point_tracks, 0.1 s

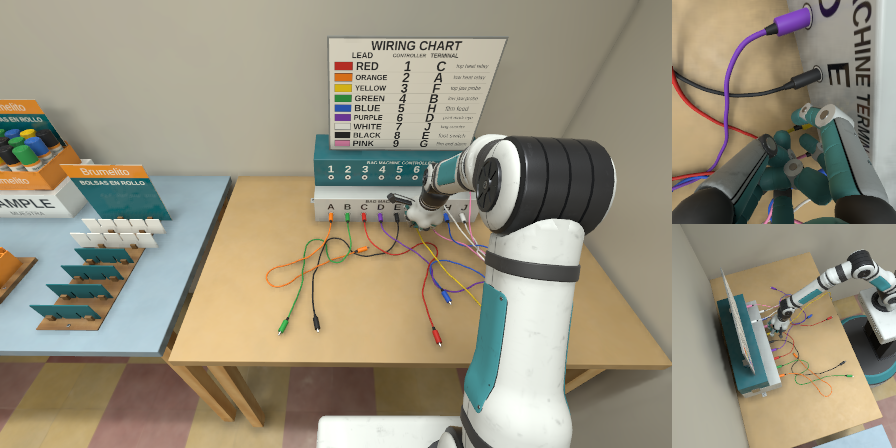R 246 10 947, 0 45 89, 95 -27 13, 26, tips 0 24 106, 27 -9 147, 17 23 147, 5 -10 126, 23 9 79. Base. Head 0 45. Camera 1557, 0 -71 -71
0: (426.1, 206.4, 0.840)
1: (408.9, 228.2, 0.944)
2: (423.0, 224.1, 0.950)
3: (0.000, 0.024, 0.106)
4: (0.027, -0.009, 0.147)
5: (0.017, 0.023, 0.147)
6: (0.005, -0.010, 0.126)
7: (0.023, 0.009, 0.079)
base: (0.000, 0.000, 0.000)
head: (0.001, 0.785)

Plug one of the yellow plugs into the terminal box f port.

0: (425.6, 208.7, 0.844)
1: (407.1, 230.0, 0.948)
2: (423.6, 225.1, 0.955)
3: (0.000, 0.028, 0.099)
4: (0.026, -0.009, 0.147)
6: (0.011, -0.016, 0.114)
7: (0.020, 0.007, 0.092)
